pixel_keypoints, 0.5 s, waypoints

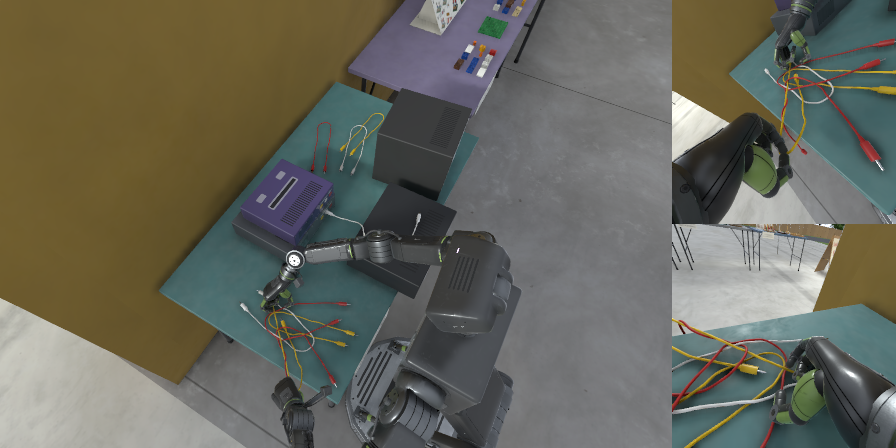R -201 306 1431, 13 83 54, -96 24 -15, 23, tips 16 20 106, 17 73 107, 7 43 74, -10 41 66, -21 39 59. L -124 522 1257, 13 45 88, 64 65 -42, 0, tips 17 -39 107, 19 -51 108, 7 -45 63, -10 -43 56, -22 -42 50. Base. Camera 1391, 0 -51 -86

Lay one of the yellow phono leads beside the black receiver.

R437589505452624504437630504t500500500i500501500m500500500r501500500l500501499 L451744500462754499457743502t503482487i504517487m500500500r500500500l500500500 B500500500
